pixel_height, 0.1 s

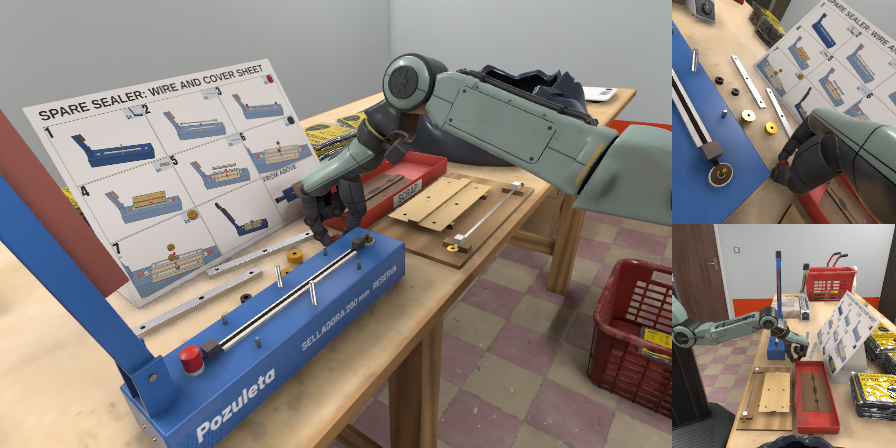R -28 333 565, 0 100 0, -96 0 28, 2, tips 22 42 148, 21 72 150, 8 54 75, -14 52 66. Base. Camera 352, -4 48 88, 100 9 0

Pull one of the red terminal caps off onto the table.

R336237018500500500499t501500500i501501500m500500500r500500500 B500500500
